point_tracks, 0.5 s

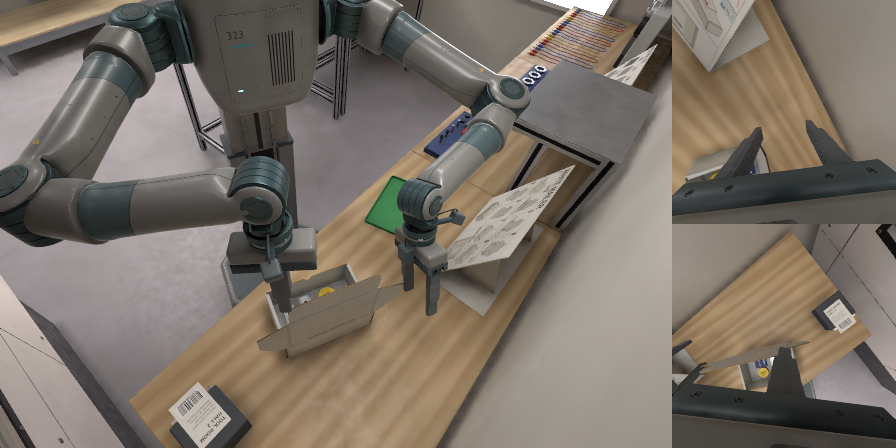R -90 142 660, 3 72 70, -100 5 -1, 0. L 193 169 854, 12 84 53, 40 45 -80, 80. Base. Camera 954, 4 -61 -79
0: (274.8, 258.9, 0.577)
1: (290.1, 302.1, 0.661)
2: (279.0, 302.7, 0.660)
10: (418.7, 255.0, 0.790)
11: (431.5, 309.9, 0.815)
12: (406.7, 283.5, 0.894)
base: (0.000, 0.000, 0.000)

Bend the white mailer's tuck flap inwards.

0: (320.0, 252.4, 0.622)
1: (327.5, 290.4, 0.711)
2: (317.9, 294.1, 0.706)
10: (419.2, 255.0, 0.791)
11: (431.9, 309.8, 0.815)
12: (407.0, 283.5, 0.895)
